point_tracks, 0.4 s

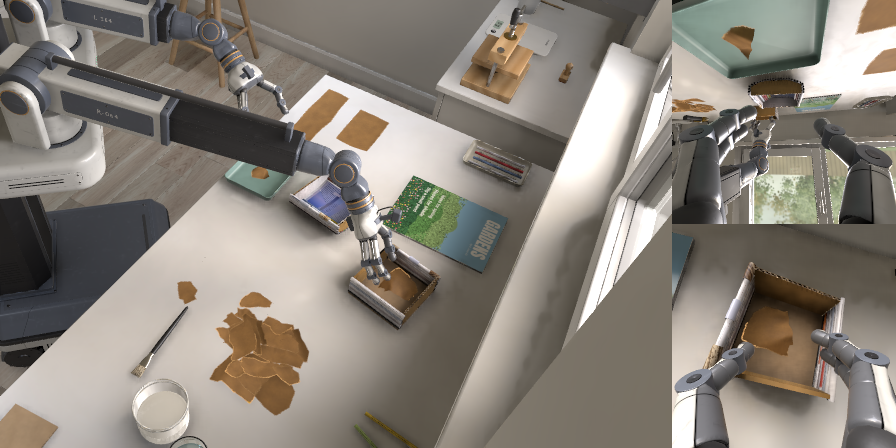R 112 92 1365, 38 85 36, -35 49 -80, 68, tips 0 -42 145, 12 37 147, -12 49 147. L -163 -269 1534, 57 81 15, 68 -56 47, 68, tips 0 42 146, 12 -38 147, -12 -49 147. Camera 1881, 12 -65 -75
0: (365.9, 218.1, 1.322)
1: (390.6, 253.7, 1.400)
2: (379.5, 275.1, 1.330)
3: (0.000, -0.042, 0.145)
4: (0.012, 0.037, 0.147)
5: (-0.012, 0.049, 0.147)
10: (242.0, 75.5, 1.517)
11: (282.8, 107.5, 1.555)
12: (257.2, 124.4, 1.514)
13: (0.000, 0.042, 0.146)
14: (0.012, -0.038, 0.147)
15: (-0.012, -0.049, 0.147)

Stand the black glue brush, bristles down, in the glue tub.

0: (366.5, 200.2, 1.288)
1: (391.8, 237.8, 1.366)
2: (380.4, 258.8, 1.296)
4: (0.012, 0.038, 0.147)
10: (241.9, 75.4, 1.517)
11: (282.8, 107.5, 1.555)
12: (257.1, 124.4, 1.513)
